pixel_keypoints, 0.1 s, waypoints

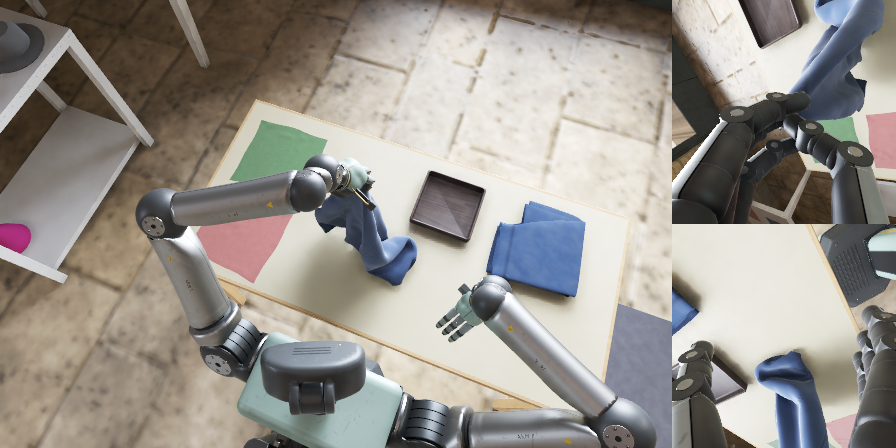R 341 234 1149, 3 37 93, -78 59 -21, 126, tips 0 -75 145, 23 74 147, 0 74 147, -23 74 147. L 60 -102 1074, 37 -2 93, -69 66 29, 0, tips 0 9 142, 23 12 141, 0 -6 148, -23 12 141. Base. Camera 1443, -3 -38 -93

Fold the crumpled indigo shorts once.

R640620502646606503608662501 L504430487520438488525430487t500485492i500500500m500519491r500498500 B500500500
